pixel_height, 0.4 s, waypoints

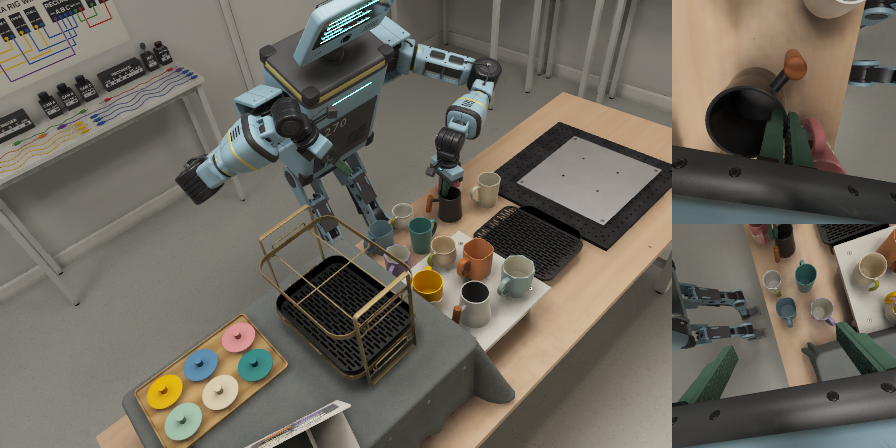R -136 798 1054, 38 89 27, 57 0 -82, 110. L 176 1148 1271, -12 99 1, -49 -7 87, 5. Base. Camera 1237, -11 69 71, 99 16 0

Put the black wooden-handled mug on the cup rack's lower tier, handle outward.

L443192083500500500495 B500500500
